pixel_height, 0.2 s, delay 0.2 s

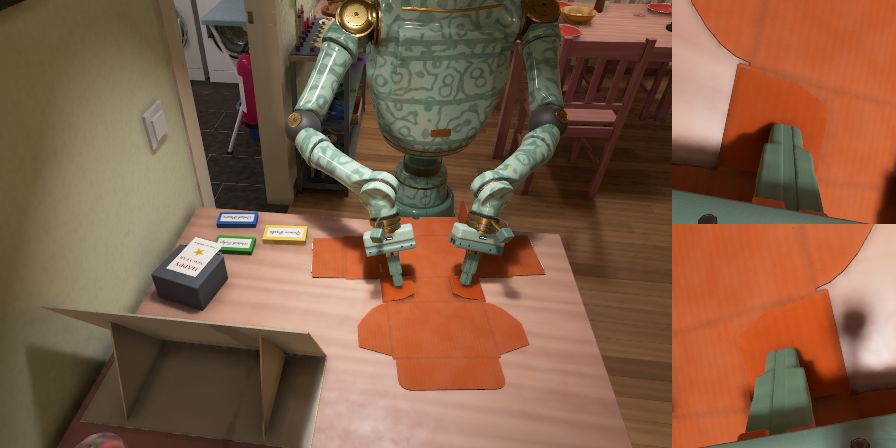R 135 803 794, 21 87 -44, -97 23 -1, 0. L 291 803 796, -22 88 -42, -97 -24 1, 0. Base. Camera 826, -1 63 78, 100 1 0

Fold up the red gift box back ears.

R396275034503500503500 L458258054494520491540 B500500500
